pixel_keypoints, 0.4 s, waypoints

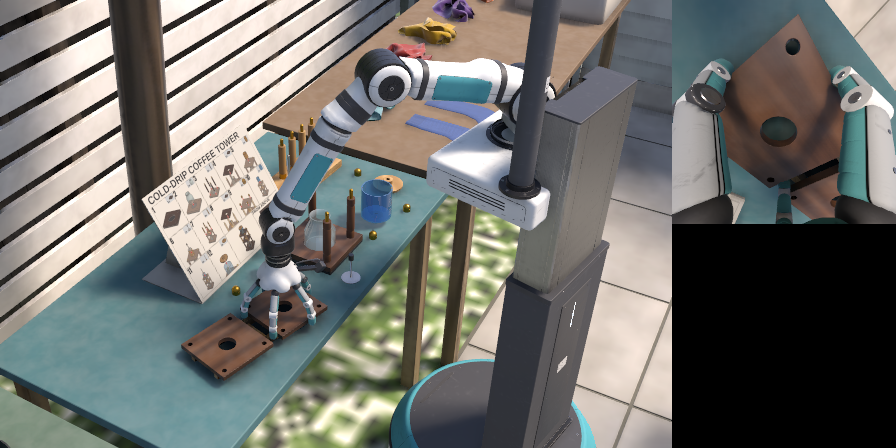R -135 205 2105, -1 81 59, -69 42 -59, 158, tips 0 -93 145, 81 -26 147, 51 70 147, -50 69 147, -80 -26 147. Base. Camera 1438, 0 -81 -59

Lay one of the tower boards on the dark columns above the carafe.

R441548490467583489418630493t500511504i479507504m488484504r510483504l520507503 B500500500
